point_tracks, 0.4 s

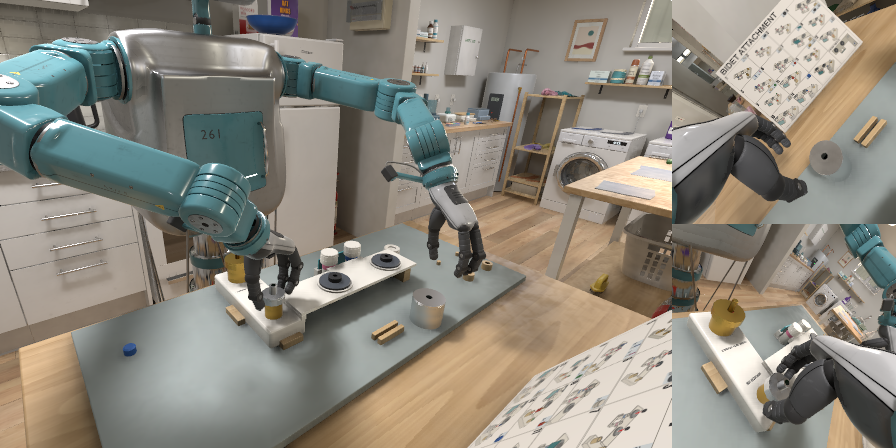R -104 113 605, -4 91 40, 56 -31 77, 44, tips 15 17 124, 24 76 126, 6 76 125. L 203 67 666, -4 93 37, -51 -34 79, 52, tips 15 -13 125, 24 -80 126, 6 -80 125. Base. Camera 436, 5 -92 -39
0: (269.3, 225.4, 0.557)
1: (257.8, 301.1, 0.581)
2: (284.8, 283.3, 0.630)
3: (0.015, 0.017, 0.124)
4: (0.024, 0.076, 0.126)
5: (0.006, 0.076, 0.125)
10: (457.5, 196.6, 0.622)
11: (432.7, 251.8, 0.695)
12: (462.5, 268.4, 0.638)
13: (0.015, -0.013, 0.125)
14: (0.024, -0.080, 0.126)
15: (0.006, -0.080, 0.125)
base: (0.000, 0.000, 0.000)

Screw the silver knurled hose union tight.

0: (271.4, 225.8, 0.557)
1: (274.7, 303.5, 0.578)
2: (270.2, 281.2, 0.634)
3: (0.015, 0.016, 0.124)
4: (0.024, 0.077, 0.126)
10: (457.6, 196.7, 0.622)
11: (432.7, 251.9, 0.695)
12: (462.6, 268.5, 0.638)
13: (0.016, -0.013, 0.125)
14: (0.024, -0.081, 0.126)
